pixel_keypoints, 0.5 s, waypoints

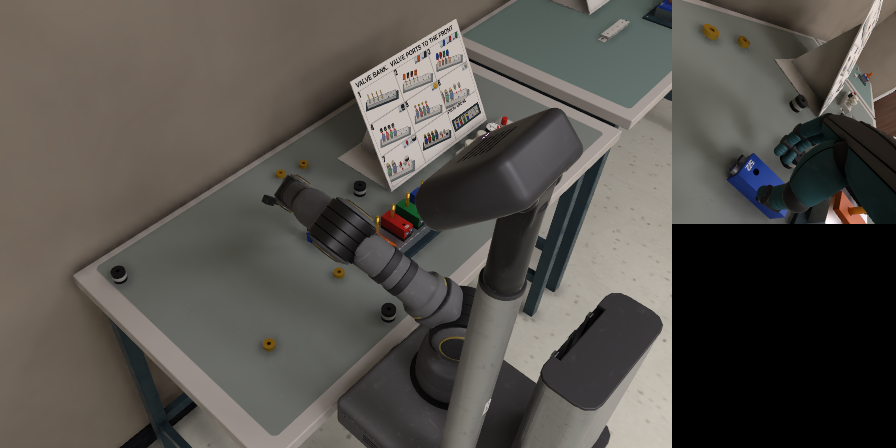R -40 2 1563, 0 70 71, 53 -60 60, 35, tips 13 16 105, 20 63 105, 5 63 105. Base. Camera 1173, 0 -70 -71

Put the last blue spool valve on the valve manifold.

R484462515477528513491504515t500497500i500503500m500503500 B500500500
